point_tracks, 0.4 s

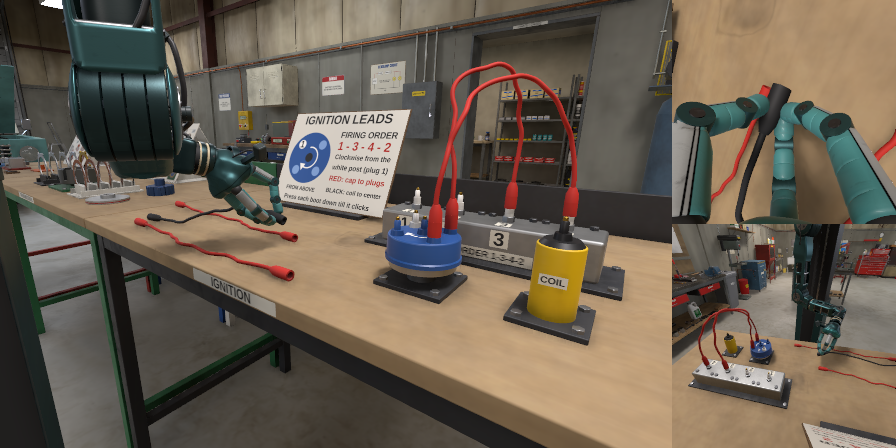R -134 -13 722, 57 69 44, -58 72 -38, 7, tips 0 -24 151, 4 2 152, -6 3 153. Base. Camera 234, 0 -97 -25
0: (225.9, 171.4, 0.669)
1: (272.5, 211.7, 0.727)
2: (263.9, 221.3, 0.717)
3: (0.000, -0.024, 0.151)
4: (0.004, 0.002, 0.152)
5: (-0.006, 0.003, 0.153)
base: (0.000, 0.000, 0.000)

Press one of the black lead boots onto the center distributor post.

0: (252.7, 163.9, 0.620)
1: (308.3, 193.5, 0.690)
2: (288.8, 213.9, 0.692)
3: (0.000, 0.004, 0.135)
4: (-0.032, -0.019, 0.115)
5: (0.031, -0.018, 0.116)
